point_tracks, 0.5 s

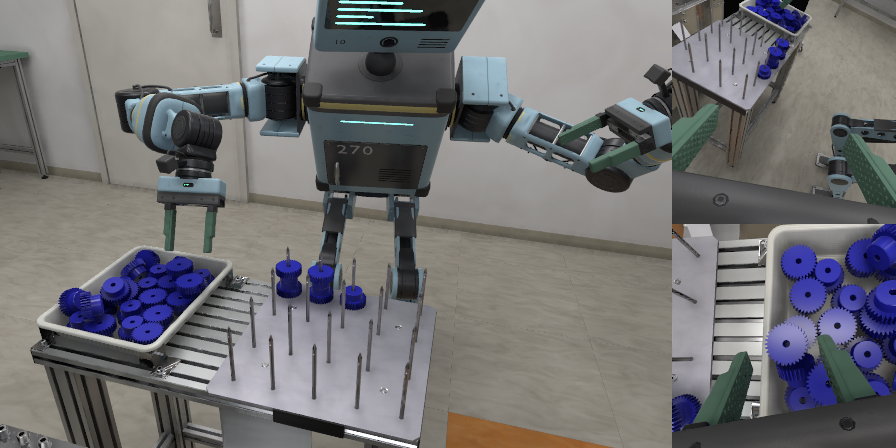R -266 39 871, -5 100 -7, -100 -5 3, 59. L 427 -129 842, -88 42 22, -3 -52 86, 110. Base. Camera 555, 3 -90 -44
0: (192.4, 178.7, 0.880)
1: (209.2, 245.5, 0.870)
2: (166.2, 243.3, 0.873)
10: (650.4, 117.0, 0.815)
11: (563.7, 135.6, 0.898)
12: (598.3, 164.6, 0.786)
base: (0.000, 0.000, 0.000)

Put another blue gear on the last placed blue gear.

0: (194.0, 201.5, 0.889)
1: (210.4, 268.0, 0.880)
2: (167.8, 265.5, 0.882)
10: (650.2, 117.0, 0.815)
11: (563.5, 135.6, 0.898)
12: (598.1, 164.5, 0.787)
